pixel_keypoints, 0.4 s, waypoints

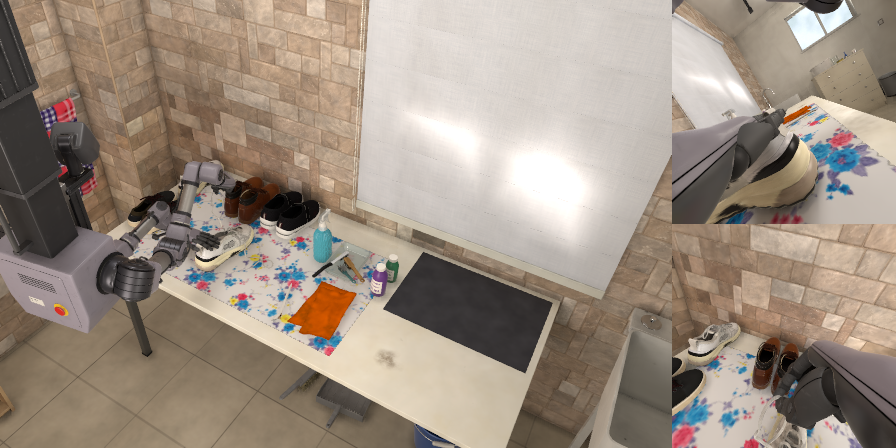R -476 -130 2198, -36 59 72, 53 -51 68, 0, tips 14 43 122, 21 50 123, 5 45 63, -12 43 55, -28 40 50. L -561 131 2239, 38 86 33, -84 18 51, 30, tips 56 -104 74, 30 -144 96, 5 -153 102, -20 -144 98, -44 -122 85. Base. Camera 2333, 2 -77 -64

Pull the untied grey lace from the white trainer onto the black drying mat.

R388422500380453500383449500t503510496i499492496m500499501r500499501l501499501 L349513503359552501364551505t496499500i496508509m500500500r504511510l502503504 B500499500
